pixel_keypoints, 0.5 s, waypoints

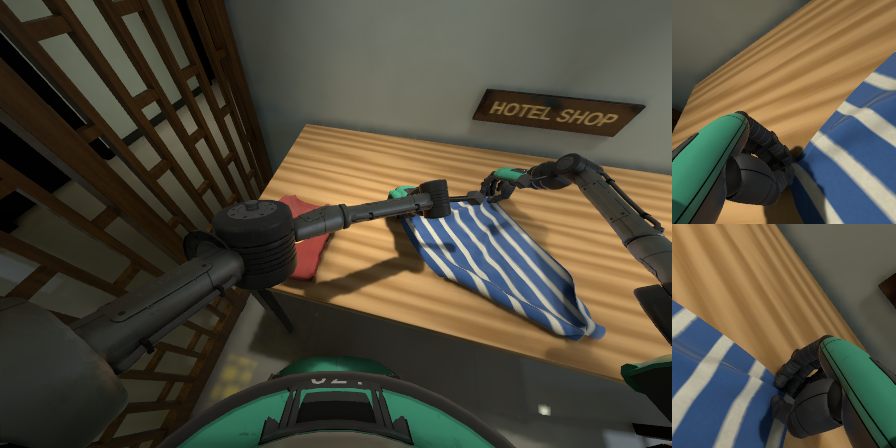R 475 -80 694, 0 59 81, -26 -78 57, 9, tips 16 39 121, 21 62 123, 4 65 124, -12 64 122, -28 66 110. L 199 -25 651, 0 56 83, 7 83 -56, 0, tips 16 -47 121, 20 -58 126, 3 -52 124, -13 -49 122, -28 -52 109. Base. Head 0 48. Camera 1322, 0 -60 -80

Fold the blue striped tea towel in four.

R675419506653467508649460501t502519492i499487497m501492499r500497500l501496500 L579443503568490503566482503t503479489i499520492m501505497r500500500l500499500 B500500500
